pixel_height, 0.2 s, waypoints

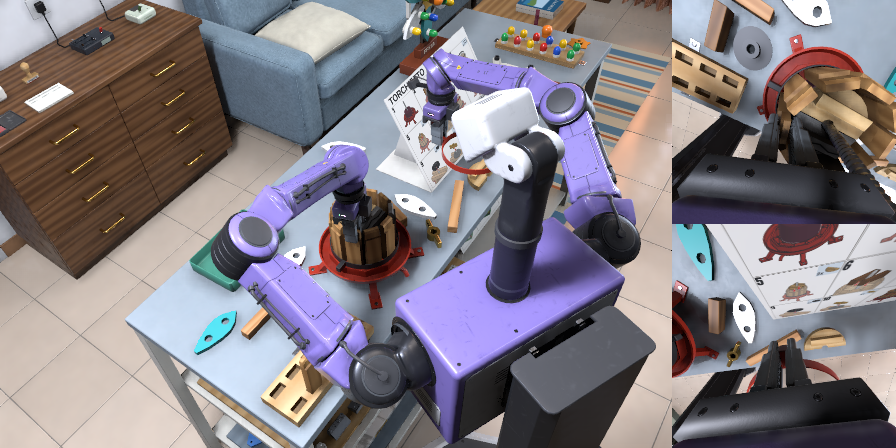R 173 1025 1242, 0 100 0, 58 0 82, 11. L -59 1020 919, 0 100 0, 32 0 95, 19. Base. Camera 1206, -7 73 68, 100 10 0

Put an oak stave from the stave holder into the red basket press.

R438136181500500499489 L352232186500500500511 B500500500
